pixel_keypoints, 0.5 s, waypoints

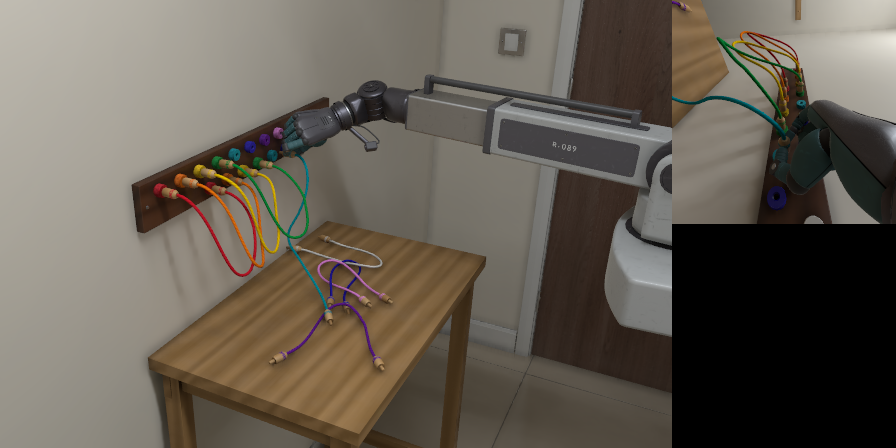R -112 -151 1534, -75 47 47, -48 11 -87, 0, tips 19 35 103, 19 61 104, 7 33 70, -8 28 64, -17 31 56. Base. Camera 784, 1 -91 -42

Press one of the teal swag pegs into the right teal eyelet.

R483363504445402506440403506t501507496i502492496m500500499r500500499l501500501 B500500500
